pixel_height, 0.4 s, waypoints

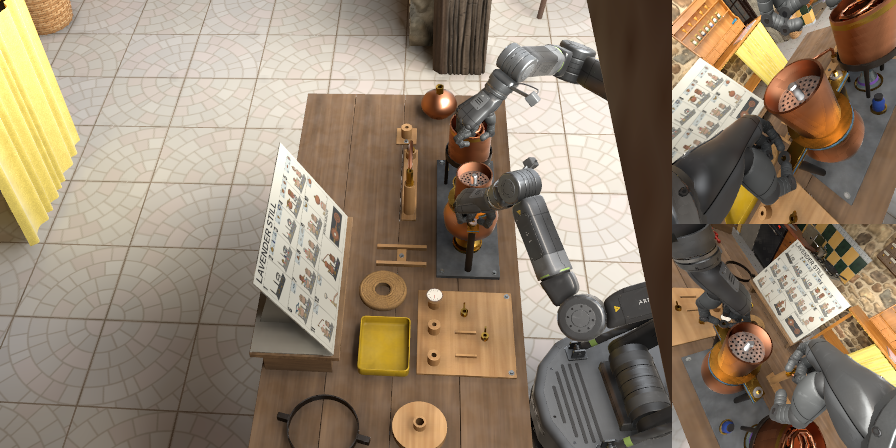R 263 1351 1430, 0 100 0, -91 0 -42, 17, tips 17 24 106, 17 69 108, 7 43 74, -10 41 66, -21 39 60. L 247 1443 1257, 0 100 0, 82 0 -57, 9, tips 17 -30 107, 18 -63 108, 7 -45 64, -10 -42 58, -22 -41 52. Base. Camera 1636, -4 75 66, 100 5 0

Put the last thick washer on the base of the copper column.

R473143285500500500501t500500500i500500500m500500500r500500500l500500500 L472222191500500500497t500499500i500501499m500500500r500500501l501501500 B500500500
